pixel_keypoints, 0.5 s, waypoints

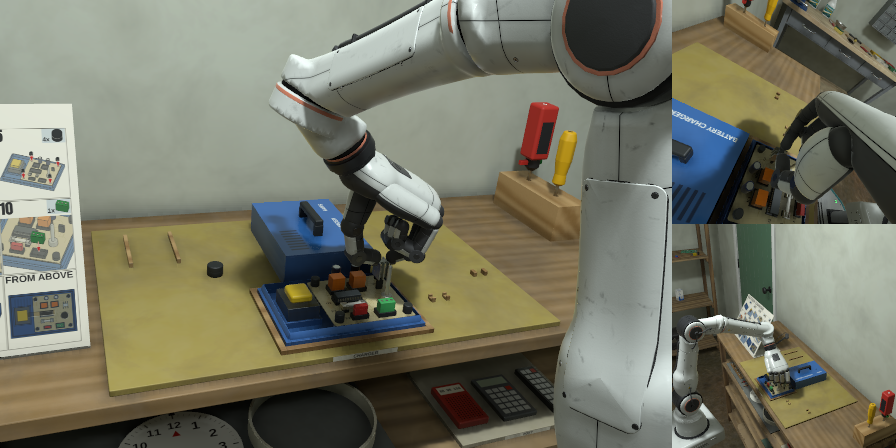R 67 59 926, -11 86 50, 96 -4 29, 0, tips 24 51 155, 26 81 157, 9 64 89, -14 61 80, -32 60 72. Base. Camera 1310, 9 -91 -41

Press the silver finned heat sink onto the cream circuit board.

R559454502538565501555564502t502509495i501491495m500501499r500500500l500500500
